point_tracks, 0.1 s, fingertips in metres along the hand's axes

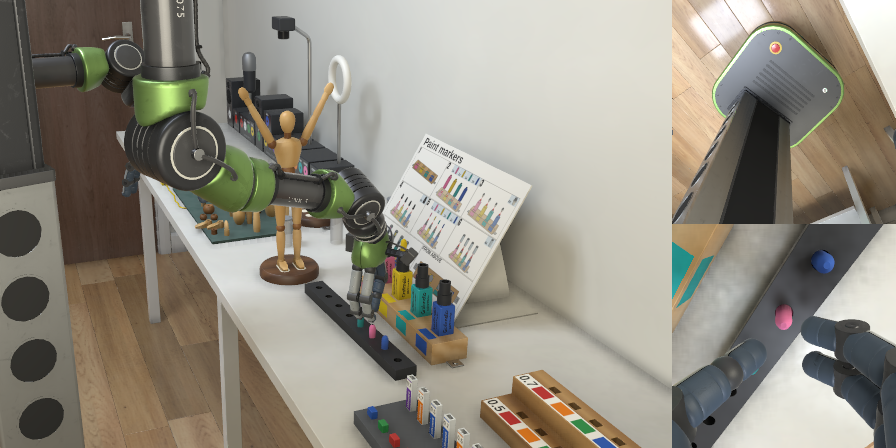R 60 147 1424, -1 94 34, -44 31 -85, 20, tips 0 -19 146, 12 18 147, -12 18 147. L -313 -60 1492, -1 94 34, 96 11 -26, 126, tips 0 75 145, 12 -74 147, -12 -74 147. Base. Camera 697, 1 -94 -34
0: (370.4, 243.3, 1.383)
1: (373.5, 302.5, 1.441)
2: (364.4, 311.5, 1.407)
3 thumb: (0.000, -0.019, 0.146)
4 index: (0.012, 0.018, 0.147)
5 middle: (-0.012, 0.018, 0.147)
10: (160.6, 126.1, 1.451)
11: (201.2, 194.0, 1.473)
12: (129.2, 186.5, 1.511)
13 thumb: (0.000, 0.075, 0.145)
14 index: (0.012, -0.074, 0.147)
15 middle: (-0.012, -0.074, 0.147)
base: (0.000, 0.000, 0.000)

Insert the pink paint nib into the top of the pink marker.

0: (371.1, 247.6, 1.387)
1: (374.1, 306.5, 1.445)
2: (365.0, 315.6, 1.411)
10: (160.6, 126.1, 1.451)
11: (201.1, 194.1, 1.473)
12: (129.1, 186.4, 1.511)
